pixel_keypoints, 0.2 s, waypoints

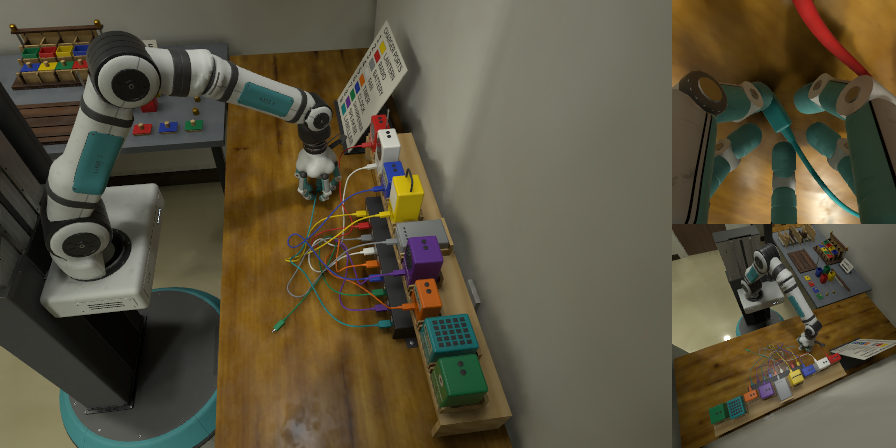R -49 -91 1207, 1 65 76, -13 75 -64, 34, tips 0 -27 147, 23 -7 147, 14 20 147, -14 20 147, -23 -7 146. Base. Camera 906, 1 -63 -78

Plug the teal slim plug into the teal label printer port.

R479402500483437504480462502t500499500i500500500m501500500r500501500l500500500 B500500500
